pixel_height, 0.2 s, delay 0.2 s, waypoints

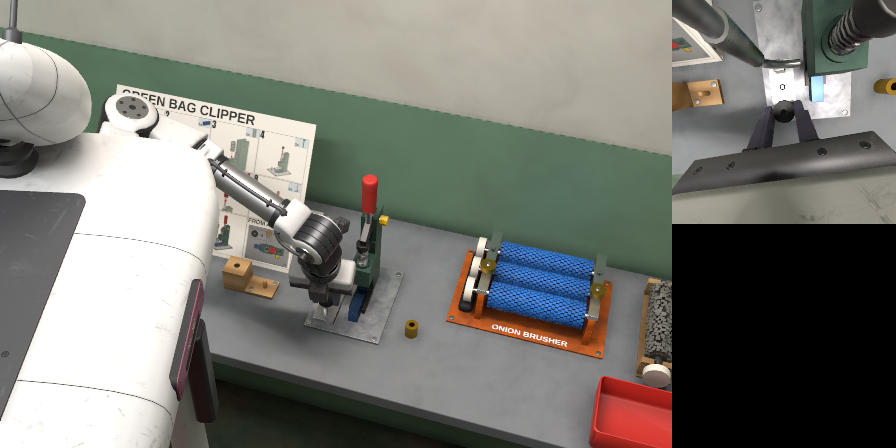R -10 1227 1106, 6 95 29, 98 0 -20, 28. Base. Camera 1291, 0 69 73, 100 -1 0

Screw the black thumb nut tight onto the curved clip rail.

R325300053499501501472
